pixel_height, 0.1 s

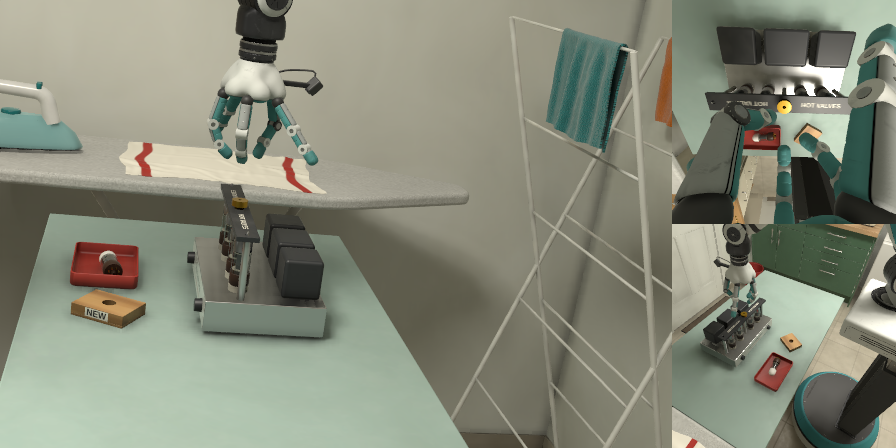R -98 346 1528, 0 100 0, -66 0 -75, 40, tips 0 -28 146, 112 -36 130, 16 23 146, -17 23 146, -109 -35 132. Camera 603, 4 28 96, 99 -14 0

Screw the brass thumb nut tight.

done
